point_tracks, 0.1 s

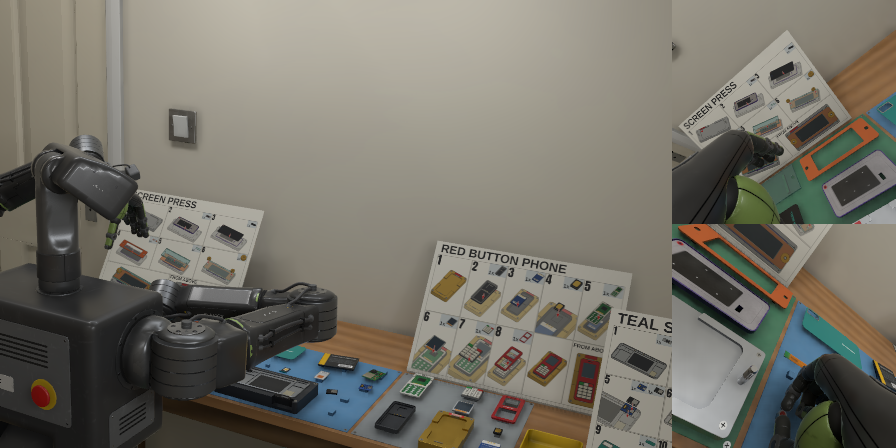R -305 312 1630, -6 97 24, 48 -19 86, 0, tips 18 36 107, 18 57 108, 6 43 74, -10 40 66, -21 39 60. L -459 31 1712, -6 97 24, -41 20 -89, 96, tips 15 12 123, 21 -106 124, 4 -106 125, -13 -107 122, -28 -104 102. Base. Camera 726, 6 -97 -25
0: (190.3, 318.4, 1.600)
1: (186.1, 374.0, 1.621)
2: (192.2, 370.6, 1.638)
3: (0.018, 0.036, 0.107)
4: (0.018, 0.057, 0.108)
5: (0.006, 0.043, 0.074)
6: (-0.010, 0.040, 0.066)
7: (-0.021, 0.039, 0.060)
10: (125.4, 183.4, 1.683)
11: (108.2, 242.9, 1.661)
12: (142.5, 231.5, 1.764)
13: (0.015, 0.012, 0.123)
14: (0.021, -0.106, 0.124)
15: (0.004, -0.106, 0.125)
16: (-0.013, -0.107, 0.122)
17: (-0.028, -0.104, 0.102)
base: (0.000, 0.000, 0.000)

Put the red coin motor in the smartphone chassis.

0: (190.3, 318.6, 1.600)
1: (186.1, 374.1, 1.621)
2: (192.2, 370.8, 1.638)
3: (0.018, 0.036, 0.106)
4: (0.019, 0.055, 0.107)
5: (0.006, 0.043, 0.072)
6: (-0.010, 0.040, 0.064)
7: (-0.021, 0.039, 0.058)
10: (125.5, 183.5, 1.683)
11: (108.2, 243.0, 1.661)
12: (142.5, 231.5, 1.764)
